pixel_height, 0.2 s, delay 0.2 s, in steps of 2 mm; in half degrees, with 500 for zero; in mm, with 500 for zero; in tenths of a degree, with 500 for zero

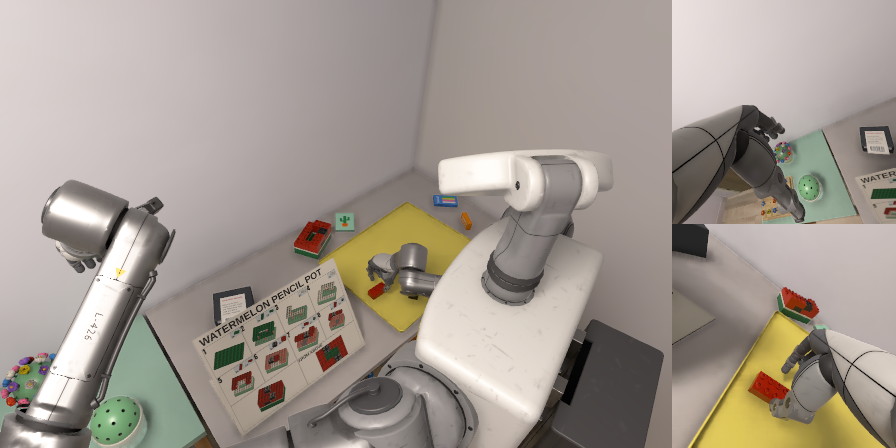R 130 1064 860, 0 100 1, -62 0 79, 27, tips 14 21 134, 16 81 136, 7 47 80, -11 44 71. L -390 539 458, 0 100 0, 79 0 -62, 104, tips 9 10 133, 25 -112 135, 6 -113 135, -11 -113 131. Base. Camera 1913, -1 68 73, 100 1 0

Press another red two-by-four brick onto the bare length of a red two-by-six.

R377286414500499500493t501504501i500494500m500500500r500500500 L112274687 B500500500
